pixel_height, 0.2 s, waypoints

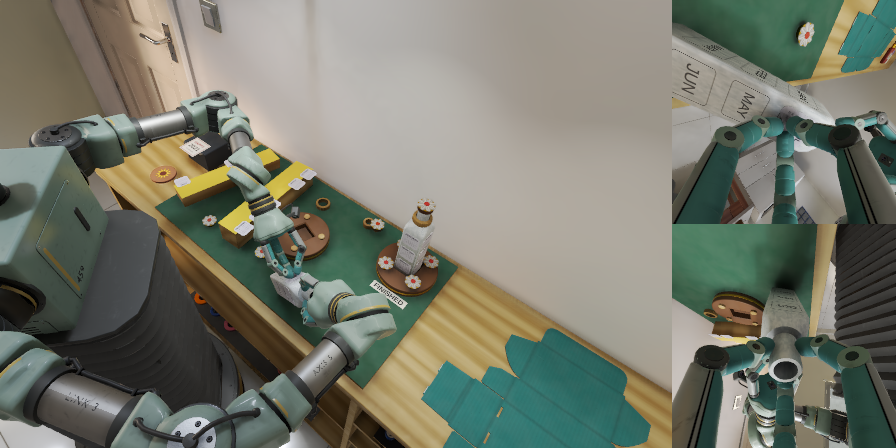R -23 704 416, -39 71 59, -92 -24 -32, 23, tips 0 -18 146, 17 11 146, -16 11 146. L -74 732 496, 41 71 -58, 91 -39 16, 4, tips 0 11 146, 8 -5 146, -9 -4 146. Base. Camera 898, 3 75 66, 100 -4 0

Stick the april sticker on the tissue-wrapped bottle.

R311294195500500500485t502518492i476486485m526487483 L290271156501502499506t500504500i503498500m497498500 B500500500
